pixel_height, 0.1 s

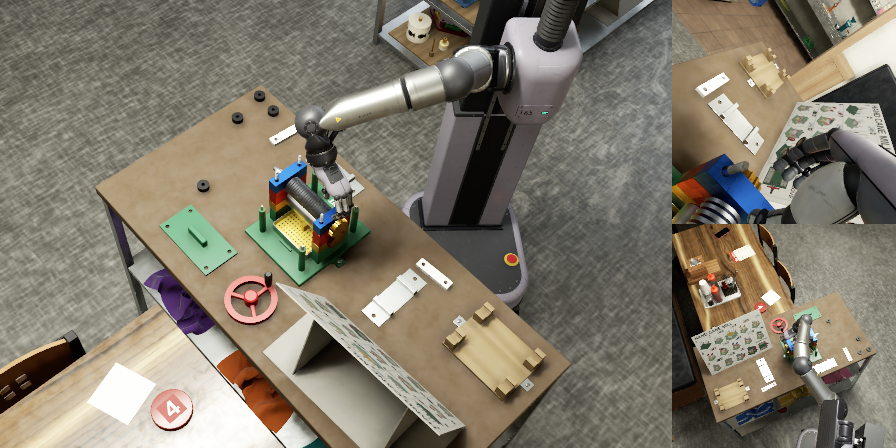R 84 1439 986, -8 100 -4, 63 1 -78, 39, tips 12 12 105, 18 64 105, 3 64 106, -11 65 102. Base. Camera 1646, 5 84 54, 100 -6 0

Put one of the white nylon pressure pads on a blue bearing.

R344197234501481499484t501515497i500492498m500495498r500500500 B500500500
